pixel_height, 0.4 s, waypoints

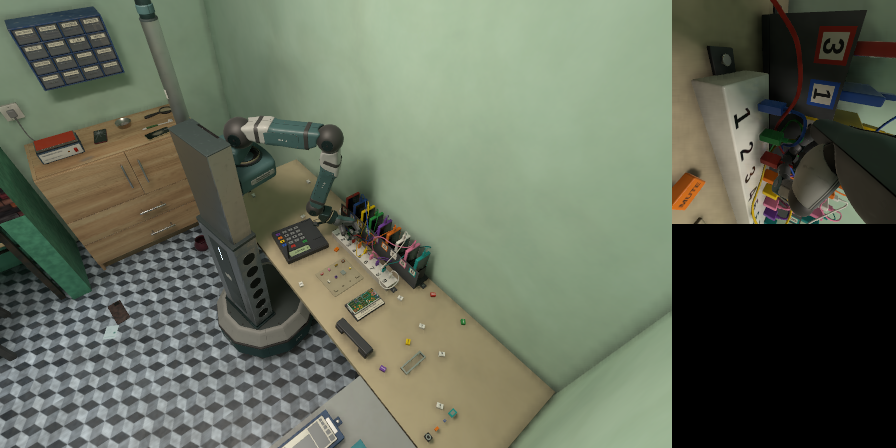R 105 1189 1027, 46 60 -66, 80 4 60, 0, tips 18 42 104, 20 50 106, 7 43 71. Base. Camera 1249, 1 73 69, 100 -1 0

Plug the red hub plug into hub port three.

R354240052493497496500t503520485i505480485m500500495 B500500500
